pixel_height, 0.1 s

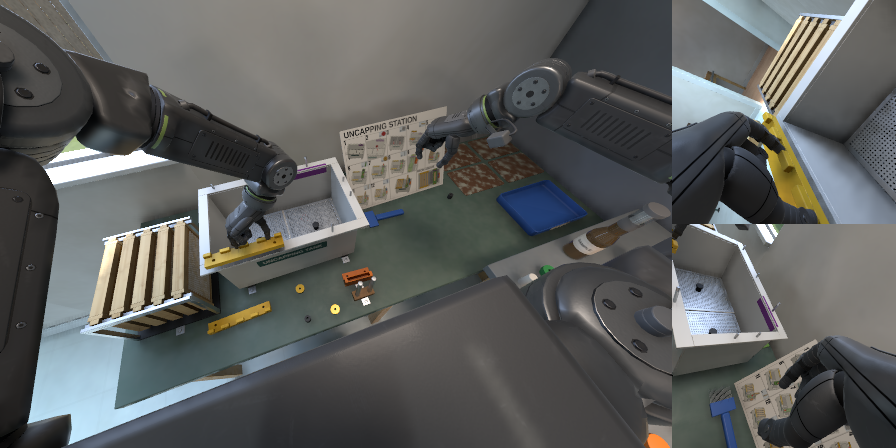R 213 349 397, 0 100 0, -81 0 58, 21, tips 13 16 105, 13 63 105, 5 36 62, -8 34 55, -18 33 50. L -198 465 251, 8 97 -25, 94 1 33, 40, tips 13 -4 104, 13 -76 105, 5 -38 53, -9 -36 47, -18 -35 42. Base. Head -19 57. Camera 715, 0 84 54, 100 0 0

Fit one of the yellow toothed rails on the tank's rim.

R429158367t500500500i500501500m500500499r500500500l500500500 L252241244500500500485t500485499i501515500m500500500r500501500l500500500 B500500500 E500500
